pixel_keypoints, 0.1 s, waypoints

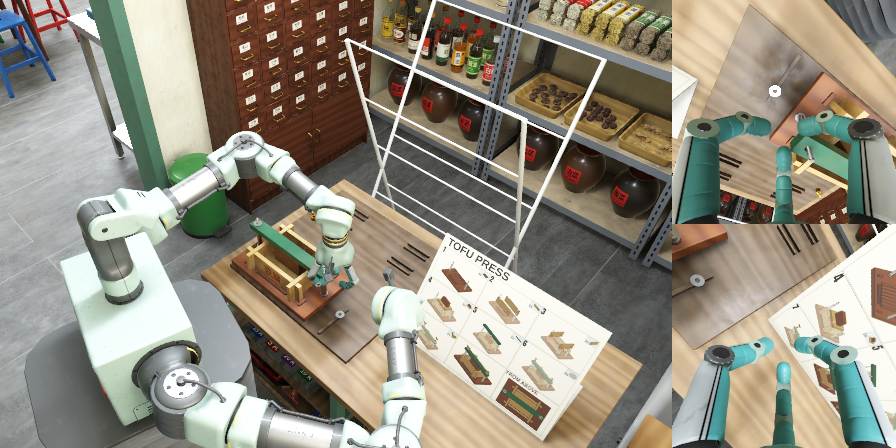R 164 219 1329, 21 23 95, 95 18 -25, 29, tips 0 -22 146, 19 11 147, -19 11 147. L -4 145 1443, -1 72 70, -93 24 -26, 33, tips 0 25 132, 21 -12 133, -21 -12 132. Base. Camera 1243, 1 -72 -69

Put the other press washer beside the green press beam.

R564632500560635500577641501i500500499m500500500 L504576531493625530514617529t500500500i500500500m500500500 B500500500
